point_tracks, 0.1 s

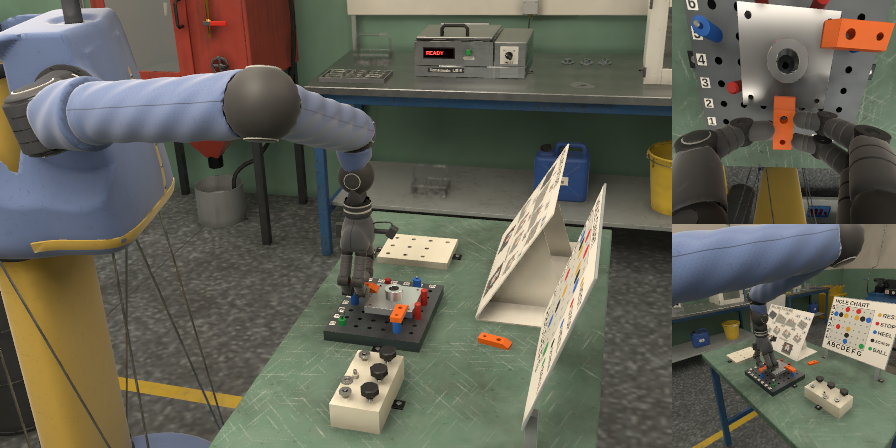R 55 142 1796, 5 92 39, -32 39 -87, 19, tips 0 -22 158, 15 19 160, -15 20 160. Base. Camera 945, -6 -91 -42
0: (357.9, 237.9, 1.749)
1: (362.6, 283.6, 1.813)
2: (357.4, 291.8, 1.779)
3: (0.000, -0.022, 0.158)
4: (0.015, 0.019, 0.160)
5: (-0.015, 0.020, 0.160)
base: (0.000, 0.000, 0.000)

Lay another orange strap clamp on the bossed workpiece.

0: (357.9, 239.6, 1.751)
1: (361.7, 286.9, 1.809)
2: (358.5, 291.9, 1.787)
3: (0.000, -0.017, 0.155)
4: (0.015, 0.014, 0.157)
5: (-0.015, 0.015, 0.158)
